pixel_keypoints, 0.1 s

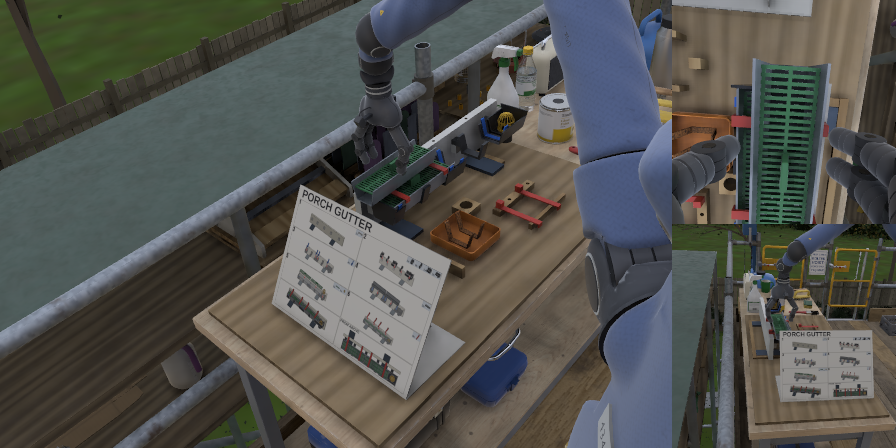R 119 -156 1514, 12 79 61, -70 -36 61, 81, tips 0 -52 177, 15 51 178, -15 52 179. Base. Camera 1050, -13 -78 -61

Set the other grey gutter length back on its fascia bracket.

R544338499564414498531393501t500500500m500501500
